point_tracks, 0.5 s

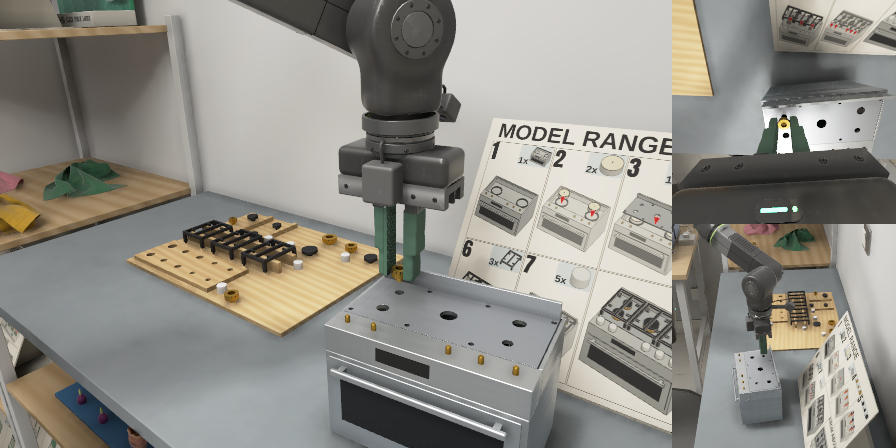R 64 40 533, 4 93 37, 83 17 -53, 16. Base. Camera 393, -4 -93 -36
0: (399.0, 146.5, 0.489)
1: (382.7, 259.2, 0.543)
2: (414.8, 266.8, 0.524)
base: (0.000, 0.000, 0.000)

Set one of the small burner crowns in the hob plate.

0: (397.9, 152.8, 0.492)
1: (384.8, 265.2, 0.544)
2: (410.9, 271.4, 0.528)
